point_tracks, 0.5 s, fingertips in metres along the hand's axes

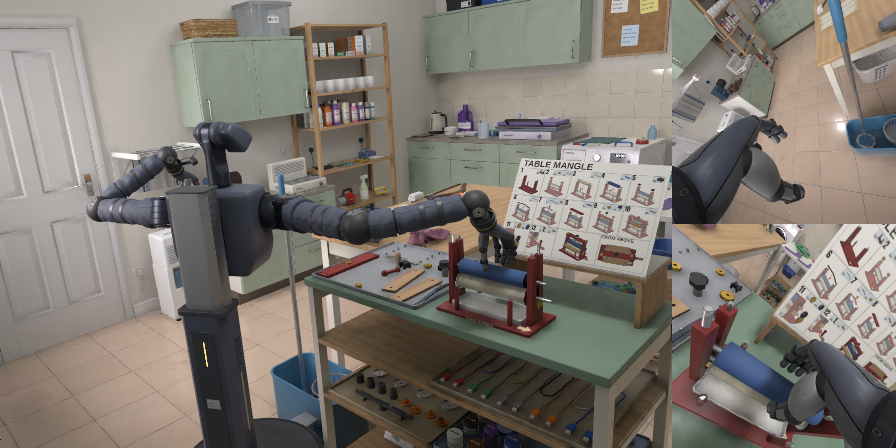R 440 109 1529, 8 96 26, 72 -24 65, 55, tips 15 12 124, 21 82 126, 4 82 125, -13 82 122, -28 84 109. L -580 -100 2205, 8 96 26, -30 27 -91, 75, tips 15 -2 125, 24 -92 125, 6 -92 126, -10 -40 66, -21 -40 59. Base. Camera 701, -8 -96 -26
0: (491.1, 220.5, 1.498)
1: (484.2, 265.5, 1.505)
2: (498.5, 257.9, 1.553)
3 thumb: (0.015, 0.012, 0.124)
4 index: (0.021, 0.082, 0.126)
5 middle: (0.004, 0.082, 0.125)
6 ring: (-0.013, 0.082, 0.122)
7 little: (-0.028, 0.084, 0.109)
10: (187.6, 169.2, 2.173)
11: (185.5, 201.2, 2.161)
12: (198.2, 195.7, 2.248)
13 thumb: (0.015, -0.002, 0.125)
14 index: (0.024, -0.092, 0.125)
15 middle: (0.006, -0.092, 0.126)
16 ring: (-0.010, -0.040, 0.066)
17 little: (-0.021, -0.040, 0.059)
base: (0.000, 0.000, 0.000)

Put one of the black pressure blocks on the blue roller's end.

0: (491.0, 204.9, 1.488)
1: (484.0, 250.2, 1.495)
2: (498.4, 243.1, 1.543)
4 index: (0.021, 0.081, 0.126)
10: (187.5, 169.2, 2.173)
11: (185.4, 201.2, 2.161)
12: (198.2, 195.7, 2.248)
